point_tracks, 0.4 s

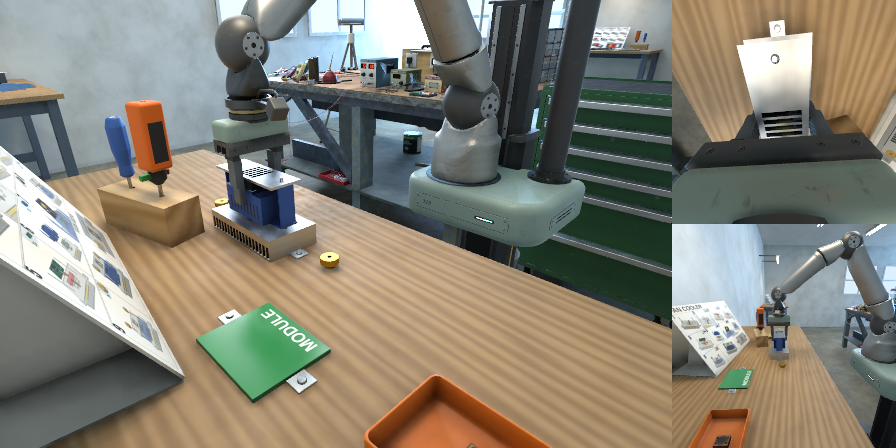R -129 -54 690, 2 90 43, -74 30 -60, 58. Base. Camera 321, -2 -91 -42
0: (249.5, 116.8, 0.639)
1: (276.6, 184.5, 0.713)
2: (236.7, 196.3, 0.666)
base: (0.000, 0.000, 0.000)

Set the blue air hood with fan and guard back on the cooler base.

0: (250.2, 121.9, 0.642)
1: (274.6, 189.5, 0.713)
2: (240.1, 199.9, 0.673)
